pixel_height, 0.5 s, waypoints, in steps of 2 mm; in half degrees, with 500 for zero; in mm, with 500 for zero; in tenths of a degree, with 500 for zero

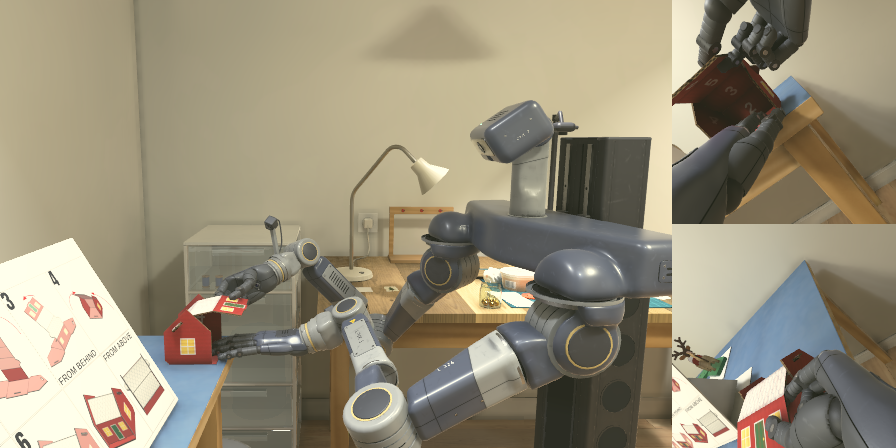R -213 313 1031, -11 15 -98, -93 32 16, 2, tips 19 34 124, 16 59 124, 7 43 69, -10 40 61, -21 39 55. L -164 468 1008, -48 88 0, 88 48 1, 29, tips 55 -104 74, 27 -143 97, 5 -153 102, -18 -144 98, -40 -123 85. Base. Camera 1231, 0 15 99, 100 0 0

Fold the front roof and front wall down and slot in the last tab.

R228301456500501543501t497500500i500502501m500500498r500501499l500501499 L253382376500500494485t499500500i500508508m500507507r500507506l500500500
